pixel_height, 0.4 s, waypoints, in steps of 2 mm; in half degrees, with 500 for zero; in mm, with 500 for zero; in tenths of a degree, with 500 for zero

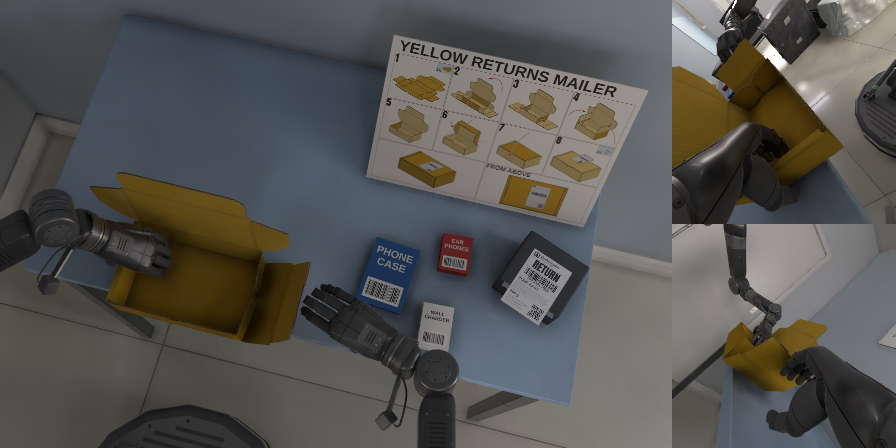R -18 1234 252, -55 69 48, -66 -71 26, 53, tips 15 13 124, 21 80 125, 4 81 125, -13 81 121, -28 82 110. L -350 1281 357, -6 99 11, -96 -8 25, 47, tips 15 -16 124, 21 -78 126, 4 -78 125, -12 -78 121, -27 -80 109. Base. Camera 2082, 1 95 32, 100 -1 0

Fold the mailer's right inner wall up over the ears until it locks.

R320315423500500500501t500500500i500500500r500500500l500500500 L140266395501500503508t500499500i501483500m500499500r500500500l500500500 B500501500
